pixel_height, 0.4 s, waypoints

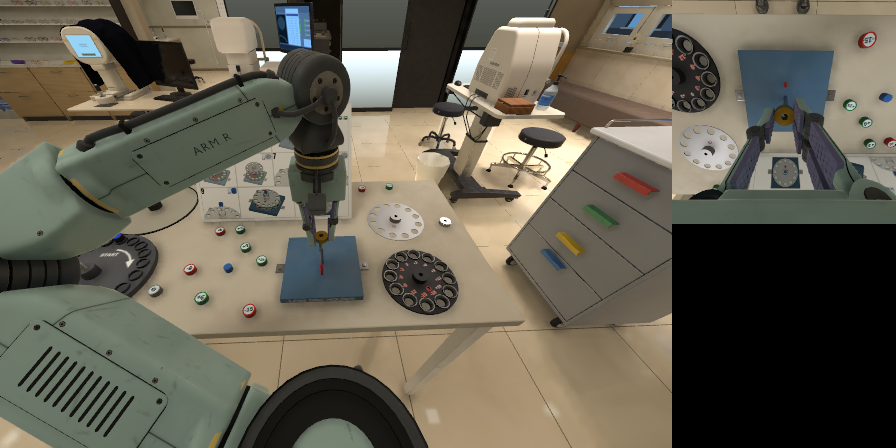R -28 311 304, 0 100 0, -100 0 -4, 23. Base. Camera 434, 0 69 72, 100 0 0

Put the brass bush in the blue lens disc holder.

R319230123500500500490 B500500500
